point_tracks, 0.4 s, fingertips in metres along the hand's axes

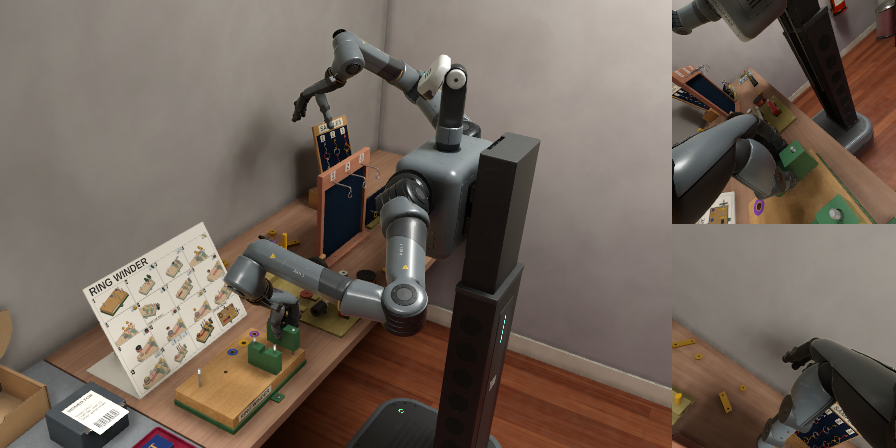R -67 -302 1930, -4 88 47, -84 -28 46, 96, tips 17 -13 122, 29 106 123, 6 107 125, -18 107 121. L -124 255 1576, -2 89 46, -61 36 -71, 18, tips 17 -30 124, 25 -66 124, 6 -64 124, -14 -62 121. Base. Camera 1069, 4 -88 -47
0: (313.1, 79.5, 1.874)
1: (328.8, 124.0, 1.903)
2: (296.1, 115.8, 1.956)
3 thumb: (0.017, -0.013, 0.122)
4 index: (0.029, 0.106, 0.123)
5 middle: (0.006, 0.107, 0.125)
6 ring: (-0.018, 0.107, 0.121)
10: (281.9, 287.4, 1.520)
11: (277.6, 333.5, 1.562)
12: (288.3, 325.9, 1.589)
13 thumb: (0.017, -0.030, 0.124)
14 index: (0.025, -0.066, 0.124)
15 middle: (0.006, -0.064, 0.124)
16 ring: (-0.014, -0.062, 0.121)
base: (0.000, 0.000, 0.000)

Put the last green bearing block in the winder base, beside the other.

0: (313.1, 79.5, 1.874)
1: (328.8, 124.0, 1.903)
2: (296.1, 115.8, 1.957)
10: (281.9, 290.9, 1.525)
11: (279.6, 335.3, 1.572)
12: (286.2, 330.6, 1.588)
13 thumb: (0.017, -0.048, 0.118)
14 index: (0.024, -0.056, 0.122)
15 middle: (0.006, -0.059, 0.123)
16 ring: (-0.014, -0.058, 0.120)
